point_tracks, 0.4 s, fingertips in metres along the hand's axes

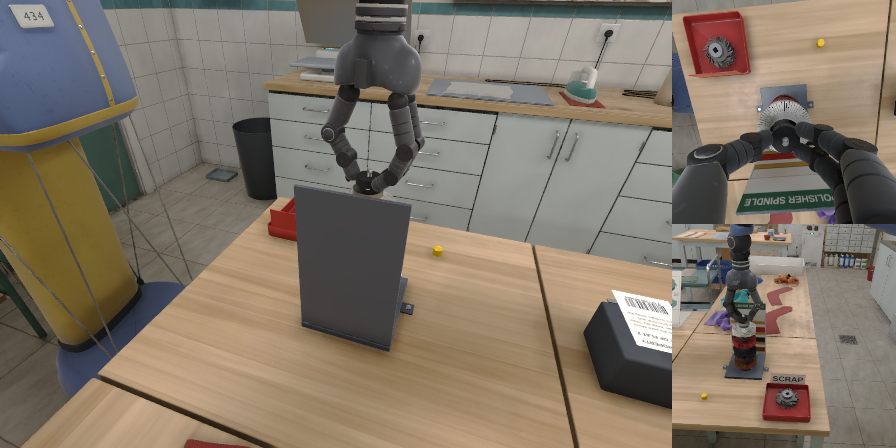R 47 -77 502, -2 84 54, 89 27 -38, 26, tips 0 -25 176, 15 23 178, -15 23 178. Camera 460, 1 -84 -54
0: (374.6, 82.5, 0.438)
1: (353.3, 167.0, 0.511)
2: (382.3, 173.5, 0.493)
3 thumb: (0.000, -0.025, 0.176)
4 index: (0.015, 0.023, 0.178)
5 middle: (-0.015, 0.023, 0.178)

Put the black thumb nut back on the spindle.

0: (375.0, 83.6, 0.439)
1: (349.0, 169.0, 0.507)
2: (387.5, 173.0, 0.498)
3 thumb: (0.000, -0.031, 0.177)
4 index: (0.015, 0.029, 0.178)
5 middle: (-0.015, 0.029, 0.178)
